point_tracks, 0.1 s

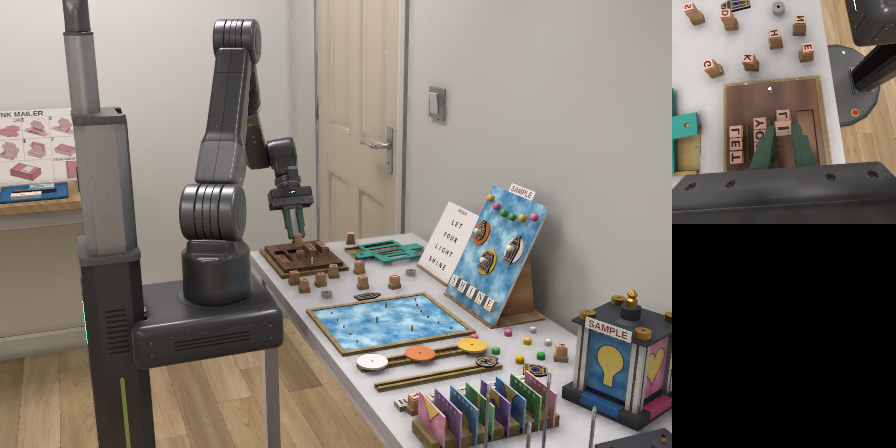R -103 26 1942, 17 96 -21, -94 9 -32, 19. Base. Camera 653, -1 -96 -28
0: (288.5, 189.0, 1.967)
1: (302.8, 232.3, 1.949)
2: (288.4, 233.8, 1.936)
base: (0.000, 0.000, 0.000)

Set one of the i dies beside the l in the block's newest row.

0: (288.3, 189.9, 1.968)
1: (299.1, 233.6, 1.946)
2: (291.8, 234.3, 1.940)
